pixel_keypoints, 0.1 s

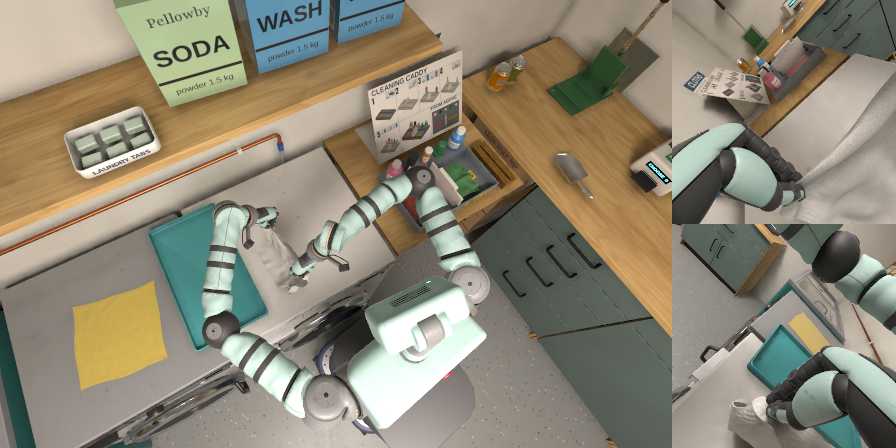R -100 150 1083, -7 40 91, -90 37 -23, 0, tips 12 34 104, 18 41 105, 3 44 105. L -204 1 1142, -2 37 93, -78 57 -25, 0, tips 12 -27 105, 18 -38 104, 4 -39 106. Base. Camera 1234, 4 -39 -92

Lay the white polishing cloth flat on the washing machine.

R470553516473569514467573514t502510497i499494498m500497498 L434475515436501513441495513t501486496i499505498m500504498 B500500500
